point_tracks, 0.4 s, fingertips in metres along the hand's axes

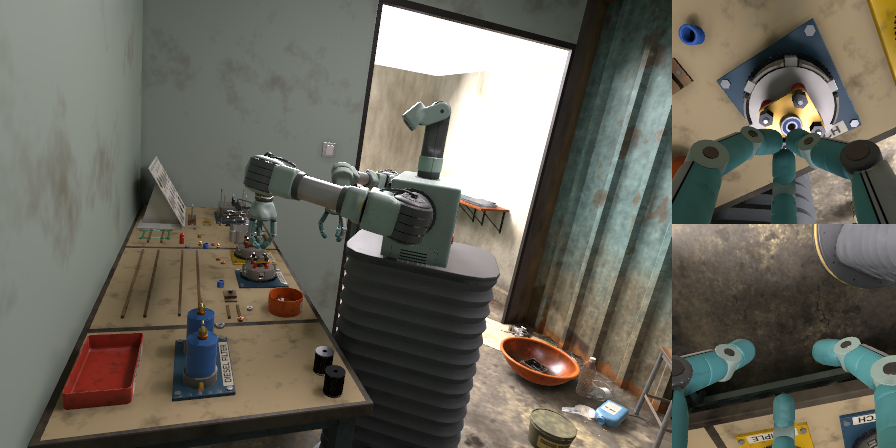R -8 45 1575, -13 96 24, -43 16 -89, 50, tips 0 -33 147, 28 16 147, -28 16 147. L -251 67 1353, -13 96 24, -31 -27 91, 5, tips 0 11 147, 9 -5 145, -9 -5 146. Base. Camera 550, 13 -96 -24
0: (337.0, 204.3, 1.546)
1: (336.7, 233.0, 1.606)
2: (328.8, 236.3, 1.544)
3 thumb: (0.000, -0.033, 0.147)
4 index: (0.028, 0.016, 0.147)
5 middle: (-0.028, 0.016, 0.147)
10: (262.1, 208.2, 1.324)
11: (258.5, 242.2, 1.364)
12: (259.6, 244.6, 1.342)
13 thumb: (0.000, 0.011, 0.147)
14 index: (0.009, -0.005, 0.145)
15 middle: (-0.009, -0.005, 0.146)
base: (0.000, 0.000, 0.000)

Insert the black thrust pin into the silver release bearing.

0: (337.3, 204.4, 1.546)
1: (337.0, 233.0, 1.606)
2: (329.1, 236.4, 1.544)
4 index: (0.028, 0.017, 0.147)
10: (249.3, 215.8, 1.252)
11: (246.3, 250.8, 1.300)
12: (246.2, 255.0, 1.262)
13 thumb: (0.000, 0.019, 0.147)
14 index: (0.016, -0.009, 0.146)
15 middle: (-0.015, -0.009, 0.146)
